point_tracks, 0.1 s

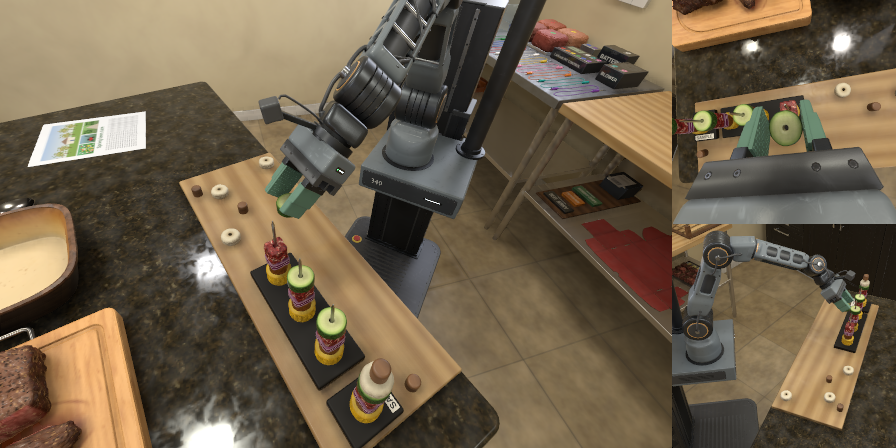R -75 -38 486, -63 75 23, -56 -63 54, 39. Base. Camera 552, 5 -68 -74
0: (335.0, 133.1, 0.458)
1: (294.7, 209.5, 0.470)
2: (276.2, 186.5, 0.502)
base: (0.000, 0.000, 0.000)

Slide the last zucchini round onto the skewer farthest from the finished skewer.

0: (325.9, 136.6, 0.453)
1: (284.8, 213.1, 0.466)
2: (267.7, 190.7, 0.496)
